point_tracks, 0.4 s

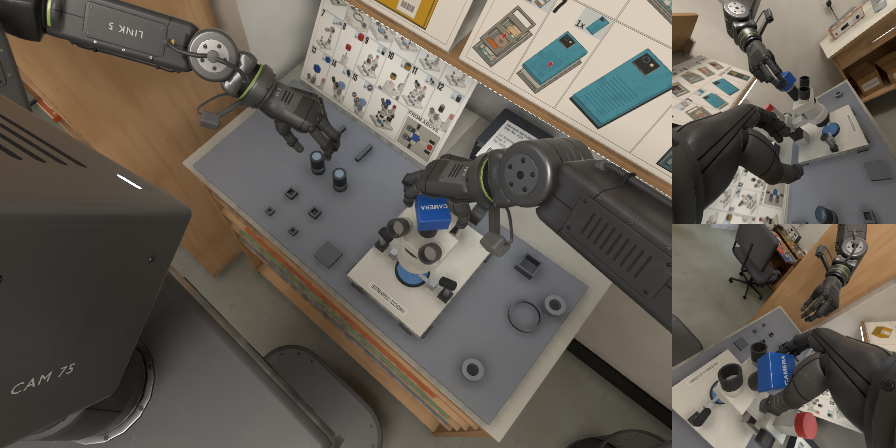R 142 -20 653, 10 39 92, -84 -47 29, 65, tips 13 0 105, 20 78 106, 5 78 105, -8 33 56, -18 33 50. L -35 -119 731, 29 48 83, -89 -19 41, 40, tips 13 -13 104, 20 -66 105, 5 -65 105, -8 -34 55, -18 -33 50. Base. Camera 883, -5 -42 -91
0: (445.2, 166.4, 0.543)
1: (462.4, 222.9, 0.641)
2: (408.5, 195.4, 0.665)
3: (0.013, 0.000, 0.105)
4: (0.020, 0.078, 0.106)
5: (0.005, 0.078, 0.105)
6: (-0.008, 0.033, 0.056)
7: (-0.018, 0.033, 0.050)
10: (284.2, 94.3, 0.631)
11: (296.5, 145.6, 0.744)
12: (329.6, 150.2, 0.719)
13: (0.013, -0.013, 0.104)
14: (0.020, -0.066, 0.105)
15: (0.005, -0.065, 0.105)
16: (-0.008, -0.034, 0.055)
17: (-0.018, -0.033, 0.050)
base: (0.000, 0.000, 0.000)

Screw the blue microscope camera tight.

0: (445.2, 166.2, 0.541)
1: (463.4, 211.8, 0.646)
2: (402.4, 205.0, 0.657)
5: (0.006, 0.078, 0.105)
7: (-0.017, 0.033, 0.050)
10: (283.1, 93.8, 0.633)
11: (295.5, 145.2, 0.745)
12: (328.8, 149.7, 0.720)
14: (0.021, -0.066, 0.105)
15: (0.005, -0.066, 0.105)
